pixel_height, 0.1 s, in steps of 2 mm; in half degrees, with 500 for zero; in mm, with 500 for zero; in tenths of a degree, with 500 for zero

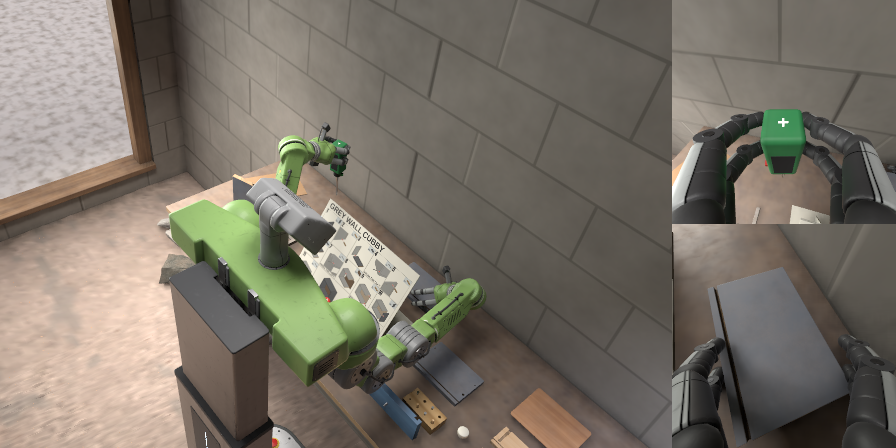R 463 1516 1336, -22 74 63, 94 -1 33, 126, tips 19 -73 146, 18 69 147, -18 77 144, -18 -78 144. L 106 1127 1584, 57 43 70, 78 0 -63, 35, tips 19 24 146, 18 -27 145, -18 -26 145, -18 25 146. Base. Camera 2340, 6 67 74, 100 -8 0

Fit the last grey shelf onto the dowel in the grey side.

R433293411500500501500t500501501i500504498m500491505r500511505 L338149607500500500485t501463481i498550471m498551466r498451471 B500500500
